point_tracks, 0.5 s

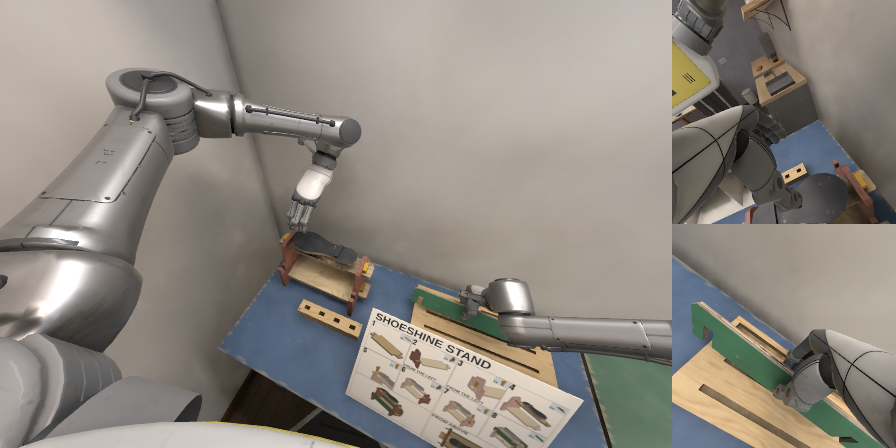R 412 289 720, -10 85 52, 39 -45 81, 4, tips 17 40 133, 25 60 135, 7 60 135, -11 58 131. L -92 -27 639, -15 65 75, 39 -66 65, 83, tips 11 -1 134, 25 -101 135, 6 -101 135, -11 -101 132. Base. Camera 804, 0 -70 -71
0: (479.4, 286.8, 0.658)
1: (463.3, 315.8, 0.710)
2: (462.8, 310.1, 0.730)
3: (0.017, 0.040, 0.133)
4: (0.025, 0.060, 0.135)
5: (0.007, 0.060, 0.135)
6: (-0.011, 0.058, 0.131)
10: (304.9, 180.2, 0.549)
11: (311.1, 202.6, 0.672)
12: (293.7, 225.5, 0.606)
13: (0.011, -0.001, 0.134)
14: (0.025, -0.101, 0.135)
15: (0.006, -0.101, 0.135)
16: (-0.011, -0.101, 0.132)
base: (0.000, 0.000, 0.000)

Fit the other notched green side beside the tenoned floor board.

0: (479.5, 286.7, 0.657)
1: (463.4, 315.3, 0.712)
2: (462.9, 310.5, 0.728)
3: (0.017, 0.060, 0.125)
4: (0.023, 0.047, 0.130)
5: (0.006, 0.055, 0.132)
6: (-0.011, 0.054, 0.129)
10: (305.0, 180.2, 0.549)
11: (311.1, 202.6, 0.672)
12: (293.7, 225.5, 0.605)
13: (0.010, -0.002, 0.134)
15: (0.006, -0.100, 0.135)
16: (-0.011, -0.101, 0.131)
base: (0.002, 0.011, 0.000)
